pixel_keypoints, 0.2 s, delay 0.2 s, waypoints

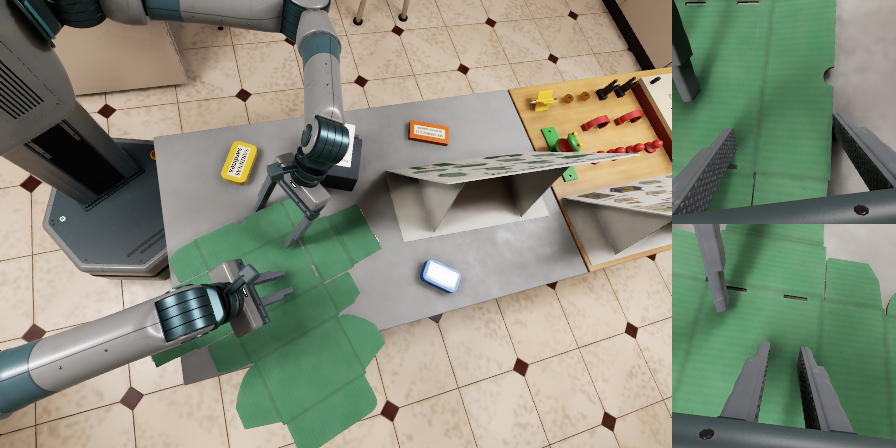R -119 131 734, 40 -1 92, 47 86 -20, 30. L -141 0 771, -47 57 67, -65 -74 17, 102. Base. Camera 769, 14 -29 -95

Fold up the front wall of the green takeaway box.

R411604515439571514451604513 L457454488425476497449535476 B501499500
